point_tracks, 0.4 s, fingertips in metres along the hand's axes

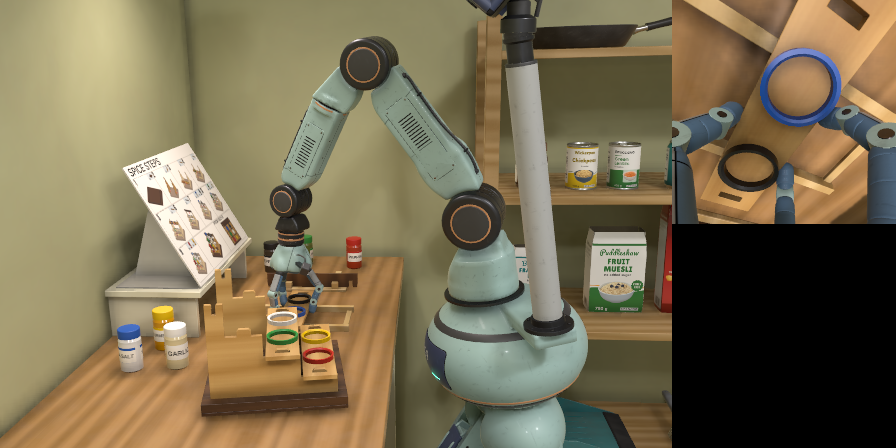R -103 189 1634, -2 97 23, -99 -4 10, 71, tips 0 -48 147, 35 22 146, -36 22 146. Base. Camera 1445, -3 -97 -23
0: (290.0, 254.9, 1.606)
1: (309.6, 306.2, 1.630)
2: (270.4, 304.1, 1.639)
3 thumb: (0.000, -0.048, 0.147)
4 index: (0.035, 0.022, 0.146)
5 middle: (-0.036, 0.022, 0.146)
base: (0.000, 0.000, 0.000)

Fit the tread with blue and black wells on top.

0: (290.1, 229.6, 1.552)
1: (307.0, 282.7, 1.577)
2: (272.8, 281.4, 1.582)
3 thumb: (0.000, -0.040, 0.146)
4 index: (0.034, 0.015, 0.145)
5 middle: (-0.035, 0.016, 0.145)
